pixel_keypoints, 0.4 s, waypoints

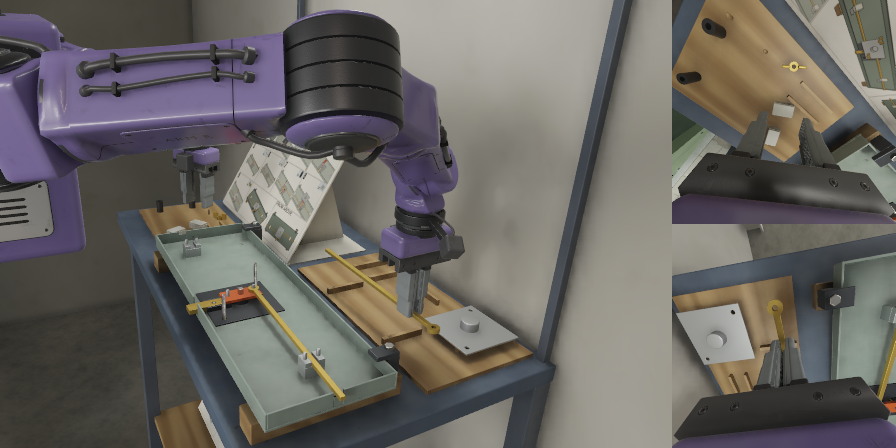R 110 120 794, -4 93 36, -86 15 -49, 7. L -316 -56 1226, -5 93 36, 88 22 -43, 45. Base. Camera 483, 5 -93 -36

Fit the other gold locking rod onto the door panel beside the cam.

R477465557480570552469574557 L360386500
